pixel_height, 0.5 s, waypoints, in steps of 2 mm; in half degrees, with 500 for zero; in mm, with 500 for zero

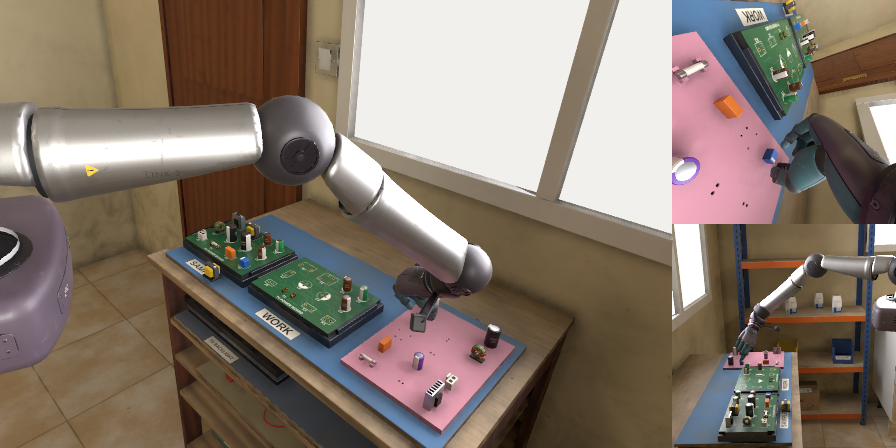R 198 551 734, 34 87 36, -73 0 68, 18, tips 15 23 124, 15 70 125, 7 43 74, -10 40 66, -21 39 59. Camera 1407, 3 45 89, 100 -6 0

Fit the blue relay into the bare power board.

R417315420501498499499t500499500i500500500m500500499l500500499
